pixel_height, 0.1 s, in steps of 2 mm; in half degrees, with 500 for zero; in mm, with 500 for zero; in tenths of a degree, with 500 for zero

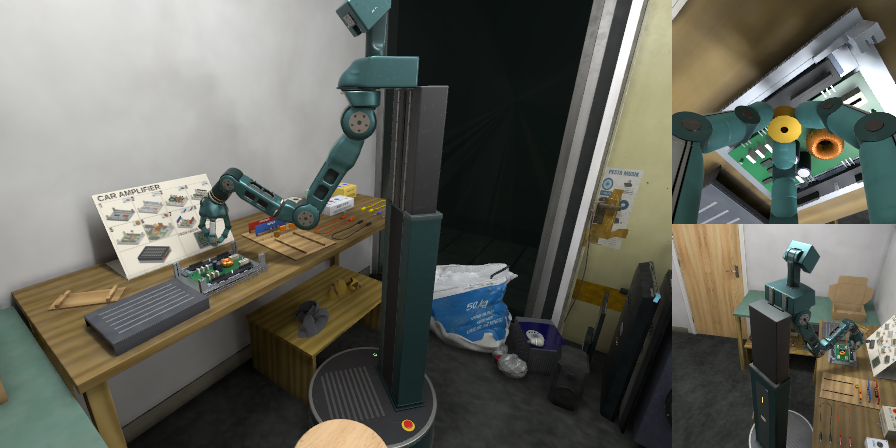R -429 486 1130, -11 99 1, 94 11 -32, 20, tips 0 -18 152, 16 9 152, -16 9 152. Base. Camera 1422, 0 35 94, 100 0 0

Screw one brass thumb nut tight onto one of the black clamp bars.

R208245461500491488485t500507497i492495496m509495496 B500500500
